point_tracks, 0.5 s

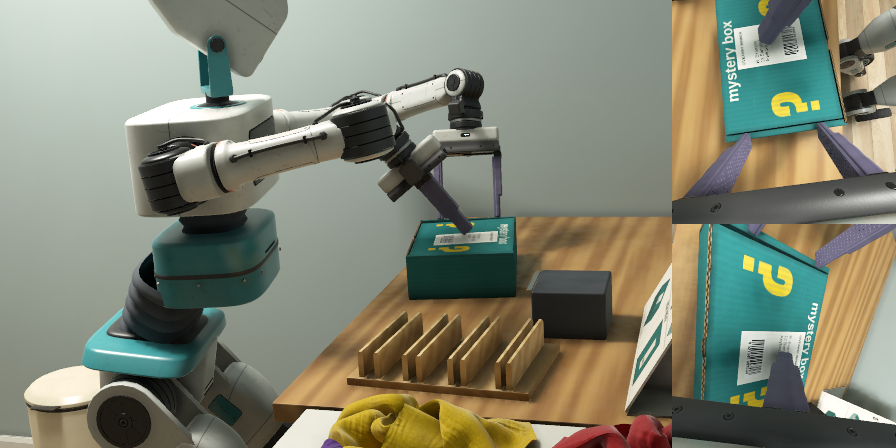R 234 3 1885, 67 74 7, 73 -63 -28, 0. L 262 -22 2041, 2 99 -13, -98 4 20, 99. Base. Camera 552, -8 -97 -23
0: (419.6, 175.8, 1.877)
1: (459.2, 228.3, 1.888)
2: (467.5, 221.4, 1.882)
10: (465.8, 151.9, 2.056)
11: (437.5, 213.1, 2.053)
12: (498.3, 210.5, 2.029)
base: (0.000, 0.000, 0.000)

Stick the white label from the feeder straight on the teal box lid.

0: (422.6, 180.3, 1.878)
1: (462.1, 232.7, 1.890)
2: (470.5, 225.7, 1.884)
10: (465.7, 157.2, 2.058)
11: (437.4, 218.3, 2.056)
12: (498.2, 215.9, 2.033)
